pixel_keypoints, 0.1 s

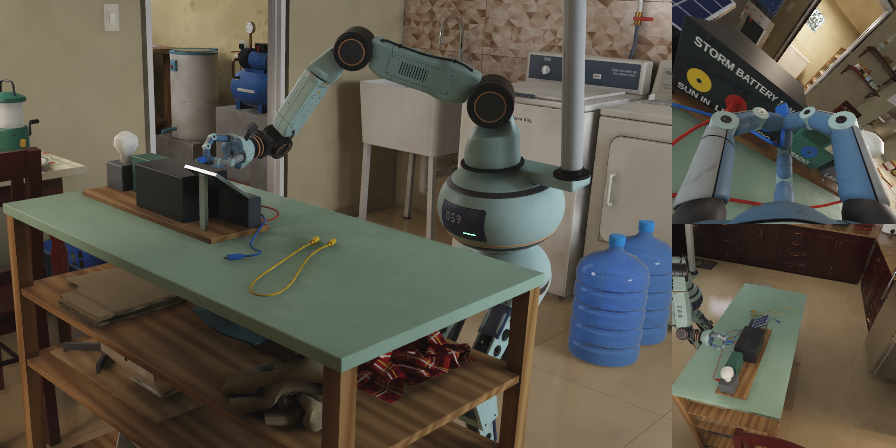R -333 -166 2112, -66 25 -71, -75 -35 57, 2, tips 0 -8 133, 7 5 133, -8 5 133. Base. Camera 565, 3 -96 -28

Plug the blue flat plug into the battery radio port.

R404396501372411503368410502t500507495i490494491m510494493 B500500500
